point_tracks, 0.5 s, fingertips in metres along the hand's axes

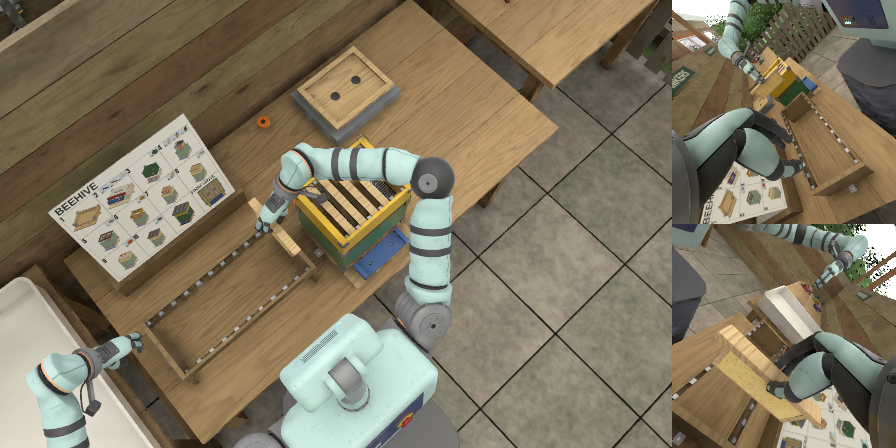R -149 3 1437, -6 39 92, -74 60 -30, 17, tips 13 24 104, 17 53 106, 3 54 105. L -437 280 1277, 1 34 94, -66 71 -25, 26, tips 12 -20 104, 17 -58 106, 3 -59 106. Base. Camera 1740, -1 -34 -94
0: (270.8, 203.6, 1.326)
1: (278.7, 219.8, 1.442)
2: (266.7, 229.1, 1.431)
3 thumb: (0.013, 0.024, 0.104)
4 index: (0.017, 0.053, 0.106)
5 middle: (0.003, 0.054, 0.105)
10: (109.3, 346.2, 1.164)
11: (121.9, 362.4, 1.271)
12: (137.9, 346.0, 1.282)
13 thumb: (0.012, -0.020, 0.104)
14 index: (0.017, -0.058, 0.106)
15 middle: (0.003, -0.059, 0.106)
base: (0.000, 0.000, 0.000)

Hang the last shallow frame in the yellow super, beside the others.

0: (315.8, 168.4, 1.333)
1: (318.0, 189.1, 1.446)
2: (311.0, 194.6, 1.440)
3 thumb: (0.015, 0.039, 0.099)
4 index: (0.017, 0.042, 0.102)
5 middle: (0.004, 0.050, 0.103)
10: (109.4, 346.1, 1.164)
11: (121.9, 362.4, 1.271)
12: (137.9, 345.9, 1.282)
15 middle: (0.003, -0.059, 0.105)
